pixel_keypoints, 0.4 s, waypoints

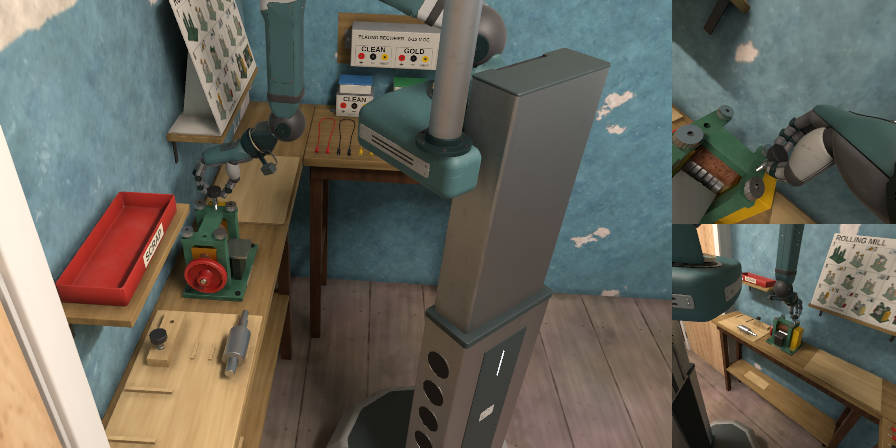R -268 -76 1277, -29 73 62, -95 -28 -11, 25, tips 16 26 124, 24 66 125, 7 65 125. Base. Camera 890, 2 -81 -58

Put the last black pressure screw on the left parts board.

R381378456378452457364446456t502527491i498487496m499487494
